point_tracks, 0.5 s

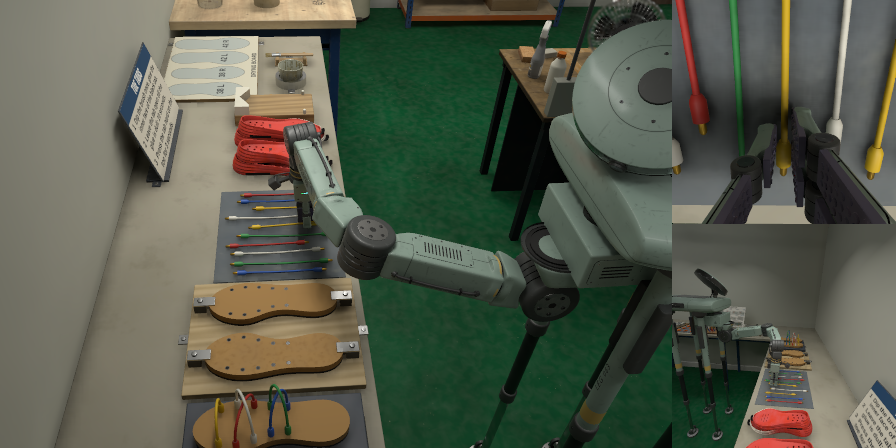R -75 -11 1521, 2 74 67, -9 -66 74, 11. Base. Camera 1027, 3 -75 -66
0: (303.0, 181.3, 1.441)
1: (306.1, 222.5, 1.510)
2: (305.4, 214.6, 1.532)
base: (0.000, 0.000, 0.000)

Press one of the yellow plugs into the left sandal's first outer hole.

0: (325.3, 167.3, 1.402)
1: (301.8, 205.4, 1.460)
2: (301.4, 200.1, 1.475)
